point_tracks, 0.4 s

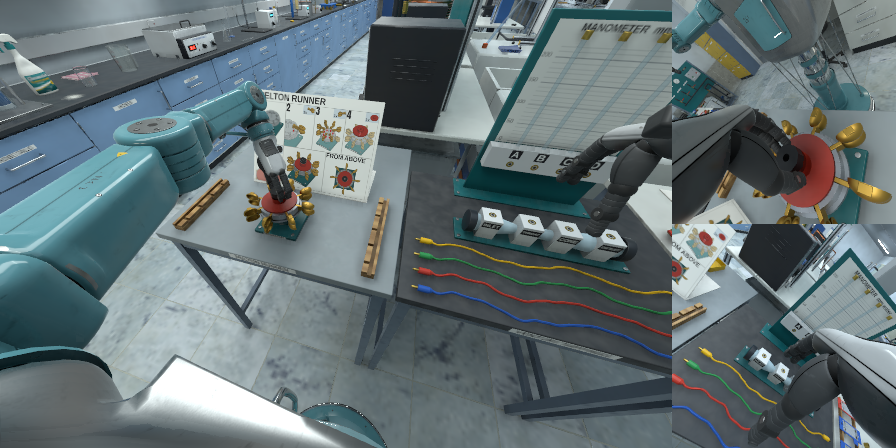R 354 -36 331, 0 68 74, 34 -69 64, 96, tips 15 -12 123, 21 106 124, 4 106 125. L -160 -88 622, -1 67 74, -61 -59 53, 39, tips 16 -20 125, 21 -75 125, 4 -73 125. Base. Camera 1367, 0 -68 -74
0: (669.3, 112.2, 0.243)
1: (595.6, 226.1, 0.294)
2: (567.7, 175.5, 0.368)
3: (0.015, -0.012, 0.123)
4: (0.021, 0.106, 0.124)
5: (0.004, 0.106, 0.125)
10: (267.0, 150.2, 0.533)
11: (271.2, 184.9, 0.637)
12: (281.5, 196.2, 0.606)
13: (0.016, -0.020, 0.125)
14: (0.021, -0.075, 0.125)
15: (0.004, -0.073, 0.125)
base: (0.000, 0.000, 0.000)

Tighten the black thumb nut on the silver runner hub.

0: (669.3, 112.2, 0.243)
1: (595.5, 226.1, 0.294)
2: (567.7, 175.5, 0.368)
10: (267.2, 150.6, 0.534)
11: (269.5, 186.0, 0.635)
12: (283.3, 195.6, 0.609)
13: (0.015, -0.020, 0.125)
14: (0.021, -0.074, 0.125)
